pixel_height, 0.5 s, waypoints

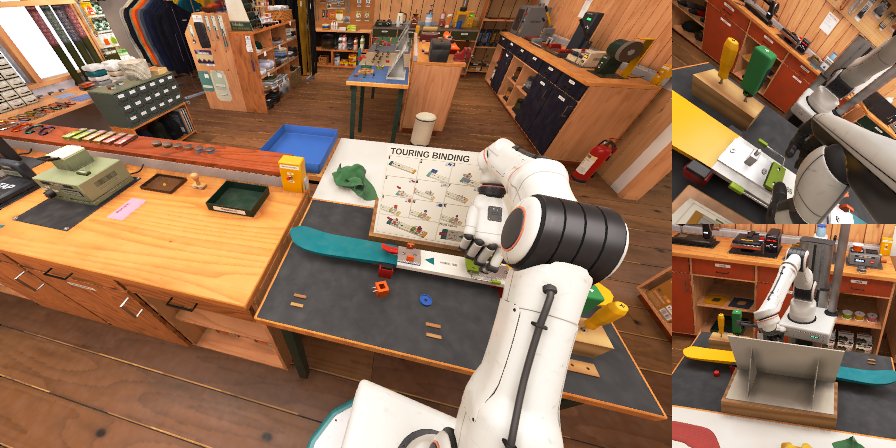R 424 587 445, 0 100 -1, -23 -1 -97, 29, tips 23 32 155, 24 102 157, 9 62 105, -14 58 93, -31 56 83. Base. Camera 700, 0 70 71, 100 0 0

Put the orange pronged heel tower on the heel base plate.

R463256132499483490490t501509498i501492498m500500499r500499500l500500501 B500501500
